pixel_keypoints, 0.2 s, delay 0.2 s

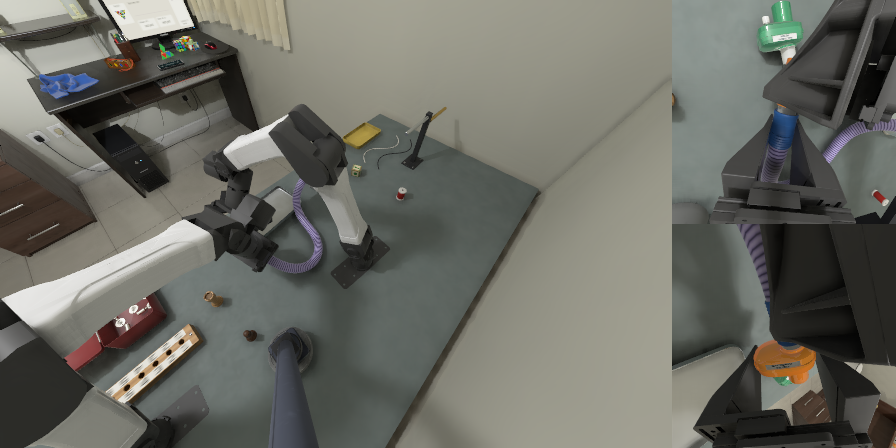R -274 44 649, -32 87 37, -46 20 -87, 67. L -250 54 623, -10 24 97, 51 -82 26, 29. Camera 633, 0 -56 -83

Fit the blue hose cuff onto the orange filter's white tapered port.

R413466502417516497394527509 L393515504415518501405536506
